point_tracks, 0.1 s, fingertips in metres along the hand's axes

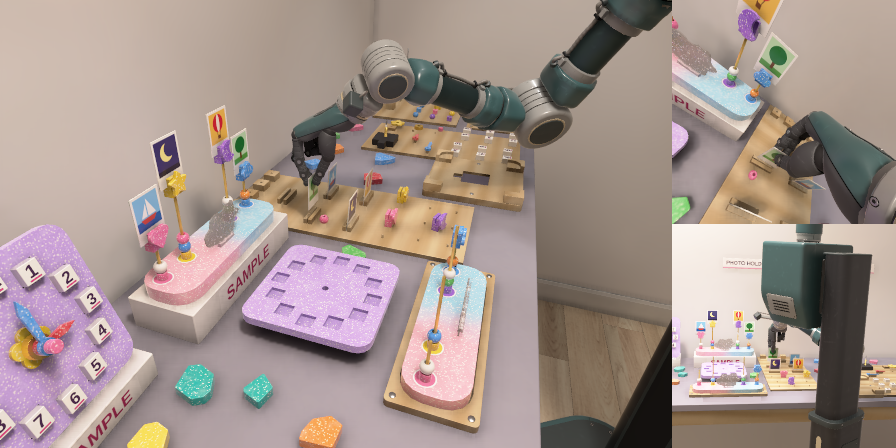R -42 -82 799, -8 84 53, -94 -24 25, 0, tips 15 40 125, 24 52 126, 7 52 126, -9 40 59, -21 40 54. Base. Camera 1255, 1 -85 -52
0: (315.1, 109.7, 0.735)
1: (316.6, 177.5, 0.796)
2: (306.1, 175.0, 0.801)
3 thumb: (0.015, 0.040, 0.125)
4 index: (0.024, 0.052, 0.126)
5 middle: (0.007, 0.052, 0.126)
6 ring: (-0.009, 0.040, 0.059)
7 little: (-0.021, 0.040, 0.054)
base: (0.000, 0.000, 0.000)

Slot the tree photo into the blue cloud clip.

0: (325.9, 95.8, 0.708)
1: (326.7, 167.1, 0.769)
2: (315.7, 164.6, 0.774)
3 thumb: (0.016, 0.049, 0.122)
4 index: (0.023, 0.047, 0.124)
5 middle: (0.005, 0.047, 0.124)
6 ring: (-0.010, 0.041, 0.057)
7 little: (-0.021, 0.040, 0.052)
